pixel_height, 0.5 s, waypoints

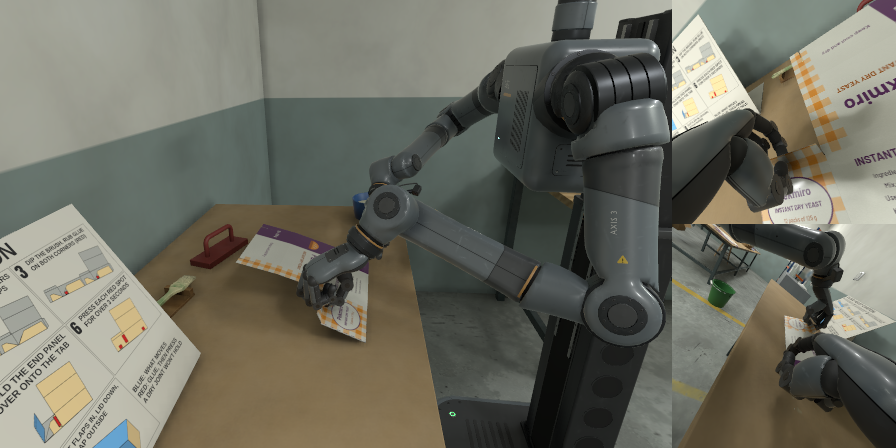R 100 421 894, -9 97 -24, -28 -25 -93, 0, tips 35 77 95, 29 110 121, 6 40 65, -13 37 59. L -27 403 615, -6 100 2, 98 6 21, 0, tips 17 -40 106, 25 -55 107, 6 -44 68, -13 -40 60. Base. Camera 440, 0 37 93, 100 1 0

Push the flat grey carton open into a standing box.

R371249016500499500500t500500500i500499500m500500500r500500500 L331285082502500534500t502491496i500509496m500499495r500499497 B500500500
